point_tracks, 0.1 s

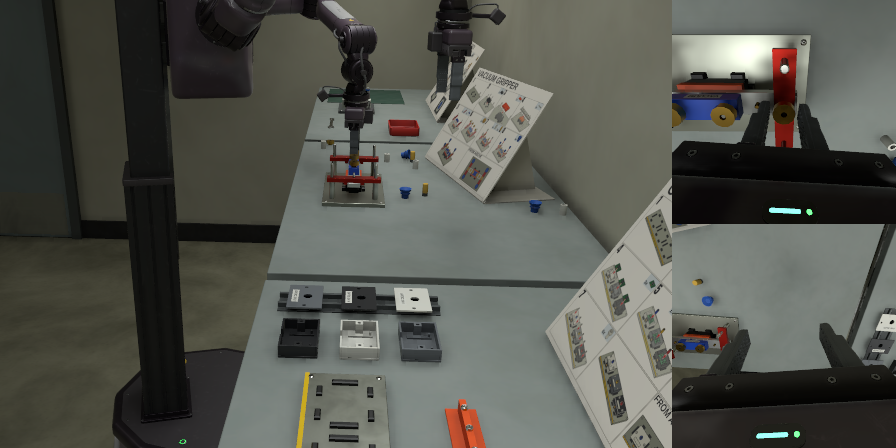R 225 -269 1372, -2 93 36, 14 36 -92, 79. L 49 -191 1788, -2 93 36, 11 -35 93, 31. Base. Camera 1390, 2 -93 -36
0: (451.9, 27.4, 1.329)
1: (440.0, 85.1, 1.417)
2: (454.5, 93.6, 1.326)
10: (355.0, 104.5, 1.745)
11: (354.4, 147.7, 1.812)
12: (352.7, 152.6, 1.764)
base: (0.000, 0.000, 0.000)

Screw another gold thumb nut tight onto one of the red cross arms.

0: (451.8, 27.3, 1.329)
1: (440.0, 85.0, 1.417)
2: (454.5, 93.6, 1.326)
10: (355.0, 104.5, 1.745)
11: (353.7, 148.9, 1.799)
12: (353.6, 151.2, 1.777)
